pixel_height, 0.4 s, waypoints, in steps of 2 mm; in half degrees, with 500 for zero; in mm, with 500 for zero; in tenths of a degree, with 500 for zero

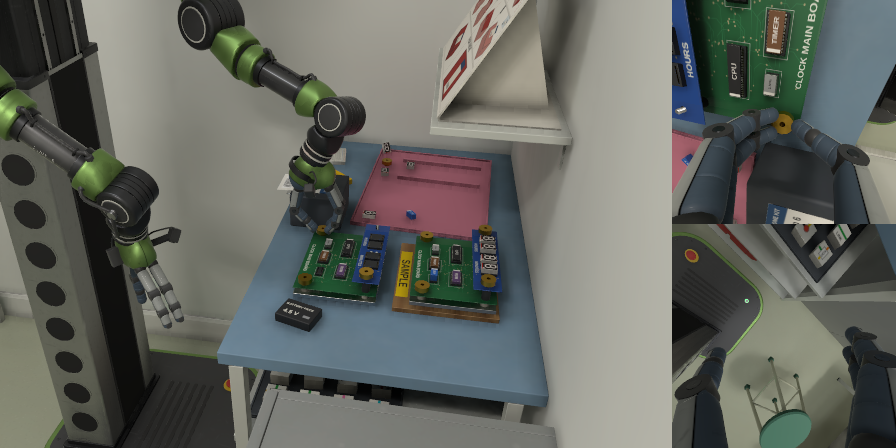R -316 721 917, 23 96 -17, 60 -28 -75, 126, tips 0 -75 146, 12 74 147, -12 74 147. L -20 655 1103, 16 99 -2, -98 16 12, 14, tips 0 17 144, 12 -14 146, -12 -14 146. Base. Camera 1503, 1 51 86, 100 -2 0

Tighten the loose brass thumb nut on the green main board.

R155305391500500500500i500500500m500500500 L321223424501593501486t500491496i500507497m500505498 B500500500
